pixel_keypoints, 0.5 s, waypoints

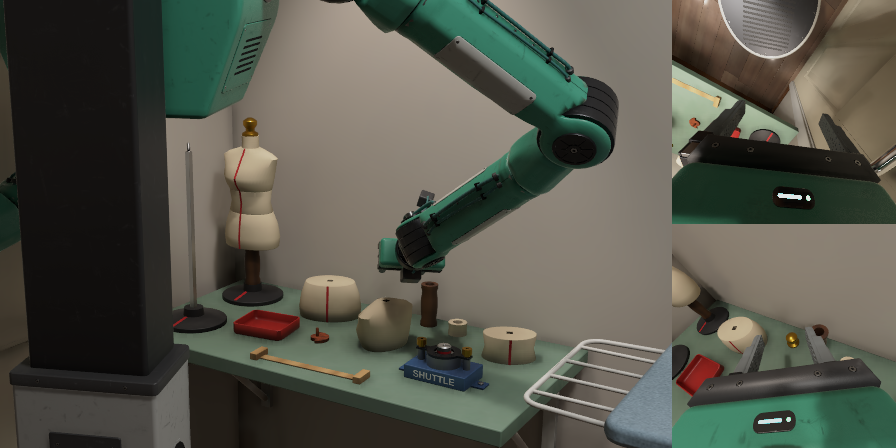R 120 78 1837, -10 25 96, 99 6 8, 61. L -340 51 1632, -1 97 25, -99 -5 16, 110. Base. Camera 659, 1 -97 -25

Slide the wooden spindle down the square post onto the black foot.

R592544498572573501617576492 L286437500252542500328549500
